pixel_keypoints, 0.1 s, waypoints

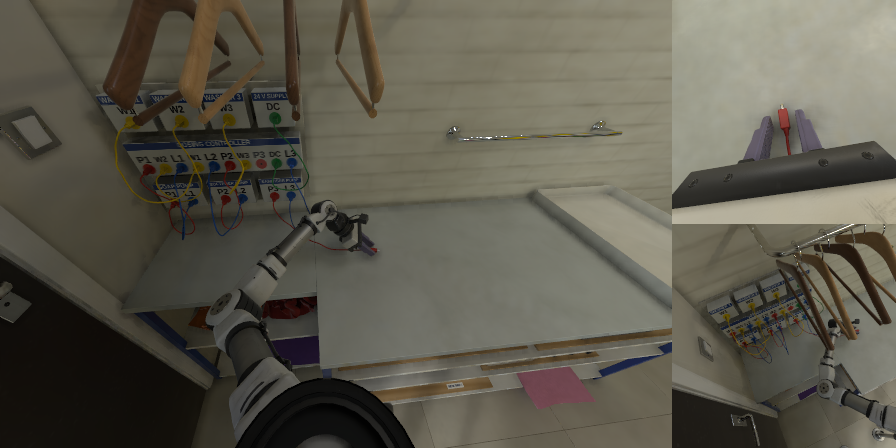R 122 85 789, 71 55 44, -6 67 -74, 32. Base. Camera 608, 0 -74 -67

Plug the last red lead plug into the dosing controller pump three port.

R510508500533531486534538516 B500500500
